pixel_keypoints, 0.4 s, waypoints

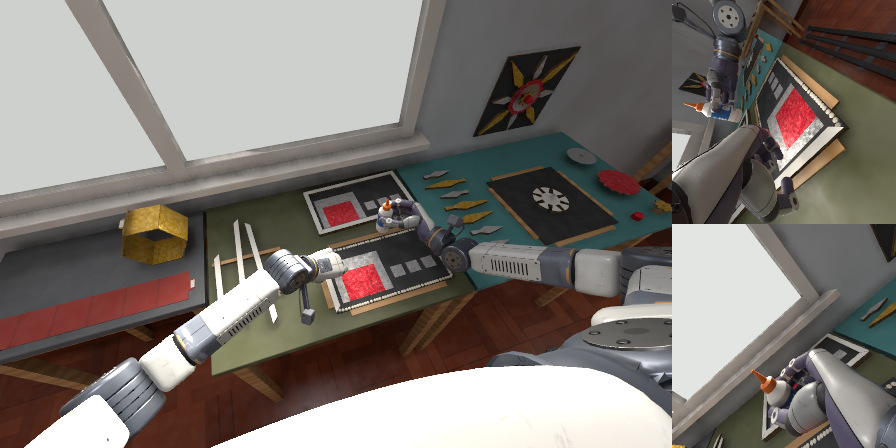R 138 -30 768, -95 -8 30, 25 -77 59, 30, tips 15 22 125, 21 66 125, 5 67 126, -13 68 121, -28 62 109. L -27 143 773, -13 30 95, -94 26 -22, 15, tips 17 -26 106, 17 -68 107, 7 -43 74, -10 -41 65, -22 -40 58. Base. Camera 725, 0 -62 -78

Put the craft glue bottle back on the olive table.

R549495510505498513507485502t501528492i499484495m499490496r500498499l500500500 L436572353432586374448575379t500500500i500501500m500500501r500501502l501501501 B500500500
